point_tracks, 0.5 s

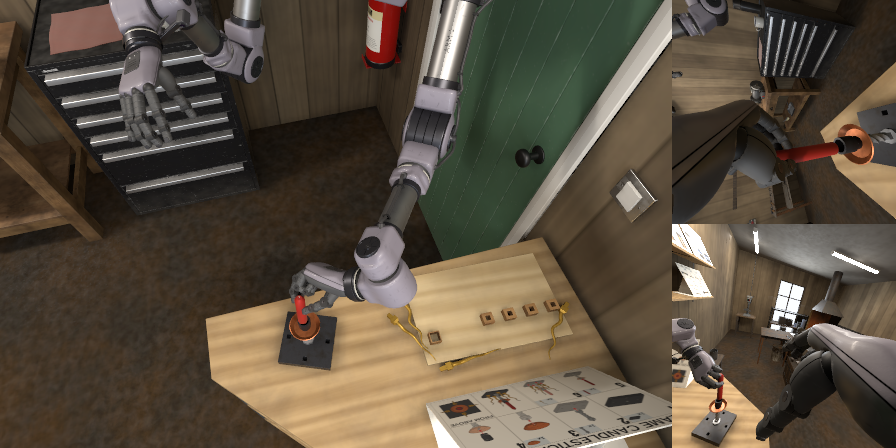R -288 -180 772, 38 79 48, -16 57 -81, 96, tips 15 -12 123, 26 105 124, 5 106 125, -16 106 122, -40 102 103. L -68 163 879, -61 70 38, 54 72 -44, 14, tips 15 -32 123, 22 -60 125, 5 -61 124, -12 -43 55, -28 -40 51. Base. Camera 1100, -1 -52 -85
0: (136.0, 59.1, 0.714)
1: (189.9, 112.2, 0.819)
2: (160.4, 136.5, 0.725)
3: (0.015, -0.012, 0.123)
4: (0.026, 0.105, 0.124)
5: (0.005, 0.106, 0.125)
6: (-0.016, 0.106, 0.122)
7: (-0.040, 0.102, 0.103)
10: (337.5, 263.8, 0.833)
11: (306.2, 308.7, 0.872)
12: (298.0, 295.7, 0.887)
13: (0.015, -0.032, 0.123)
14: (0.022, -0.060, 0.125)
15: (0.005, -0.061, 0.124)
16: (-0.012, -0.043, 0.055)
17: (-0.028, -0.040, 0.051)
base: (0.000, 0.000, 0.000)

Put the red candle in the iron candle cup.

0: (135.9, 59.1, 0.714)
1: (189.9, 112.2, 0.819)
2: (160.3, 136.5, 0.725)
10: (336.6, 265.9, 0.840)
11: (304.5, 307.5, 0.883)
12: (299.7, 299.8, 0.892)
13: (0.018, -0.058, 0.112)
14: (0.021, -0.045, 0.119)
15: (0.005, -0.049, 0.118)
16: (-0.012, -0.042, 0.056)
17: (-0.027, -0.039, 0.051)
